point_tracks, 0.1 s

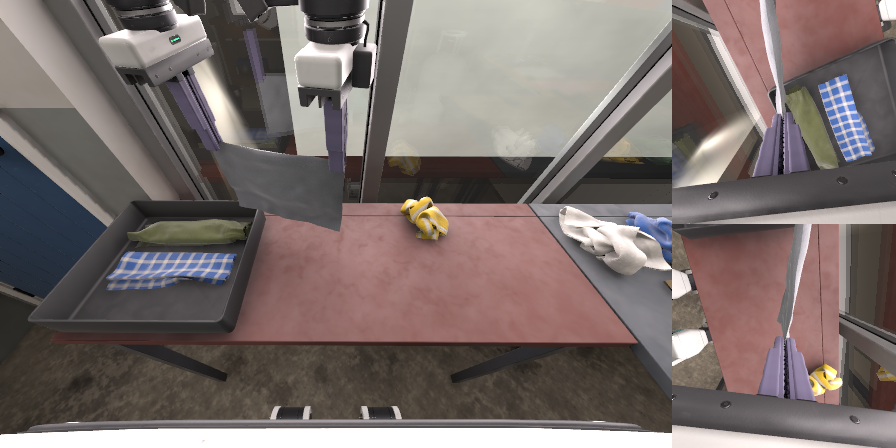R 3 -103 375, 3 61 79, 27 -77 58, 2. L -230 -154 418, 3 61 79, -27 77 -58, 2. Base. Head 0 49. Camera 1281, 0 -66 -75
0: (334.8, 82.0, 0.280)
1: (334.9, 165.5, 0.369)
2: (338.4, 157.3, 0.382)
10: (173.3, 65.4, 0.323)
11: (208.4, 143.8, 0.411)
12: (215.5, 137.2, 0.424)
base: (0.000, 0.000, 0.000)
head: (-0.002, 0.851)

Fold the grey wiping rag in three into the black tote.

0: (311.4, 81.1, 0.279)
1: (316.7, 164.2, 0.369)
2: (320.9, 156.9, 0.381)
10: (156.6, 63.3, 0.327)
11: (195.5, 140.8, 0.417)
12: (202.3, 134.9, 0.428)
